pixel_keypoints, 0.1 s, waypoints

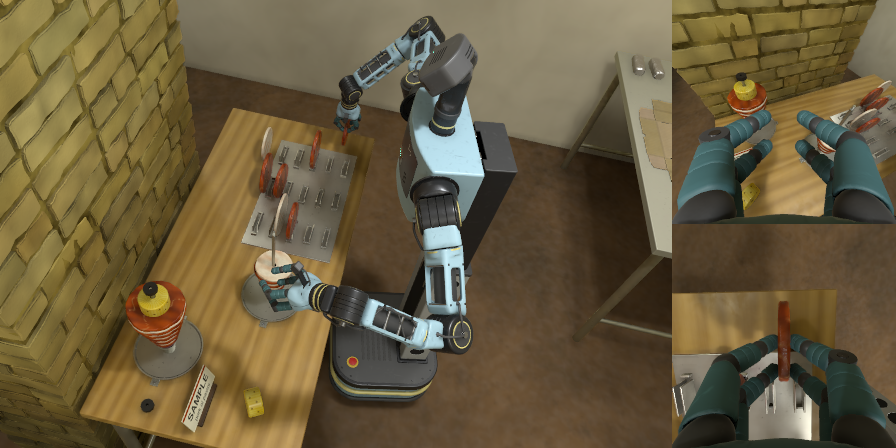R 42 -374 2096, -4 41 91, 97 23 -6, 7, tips 19 -11 130, 19 12 131, -19 11 131, -19 -12 131. L -143 136 1265, -77 -14 62, 56 -62 56, 26, tips 19 21 131, 19 -21 131, -19 -21 131, -19 21 131. Base. Camera 1531, 10 -61 -78

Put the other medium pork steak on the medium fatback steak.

R513310484510340485513341485t500511495i500480490m500481490r500518491 L476604500442579498432596501t500500500i500500499m500500500r500500500 B500500500
